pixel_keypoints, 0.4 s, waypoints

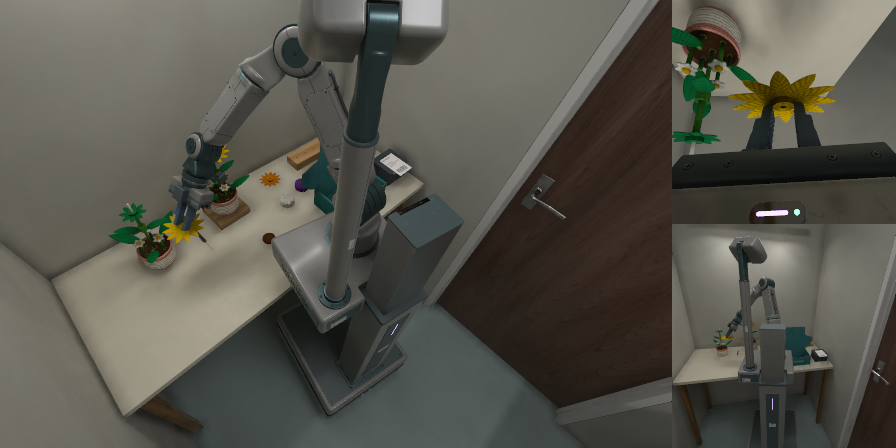R -425 -1 934, -39 86 31, 83 48 -29, 22. Base. Camera 1019, 8 -60 -79

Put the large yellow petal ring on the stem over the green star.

R313404412295451432298464427
